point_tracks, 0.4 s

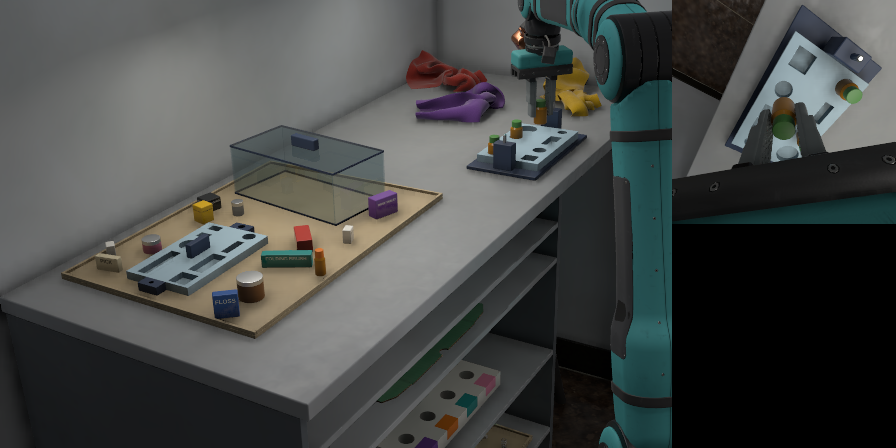R 408 -228 1965, 6 91 41, -98 13 -15, 25. Base. Camera 735, -6 -91 -41
0: (541.0, 49.5, 1.916)
1: (550.0, 107.3, 1.969)
2: (528.8, 109.8, 1.962)
base: (0.000, 0.000, 0.000)

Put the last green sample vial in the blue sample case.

0: (540.3, 74.2, 1.936)
1: (548.0, 130.9, 1.988)
2: (529.3, 133.2, 1.982)
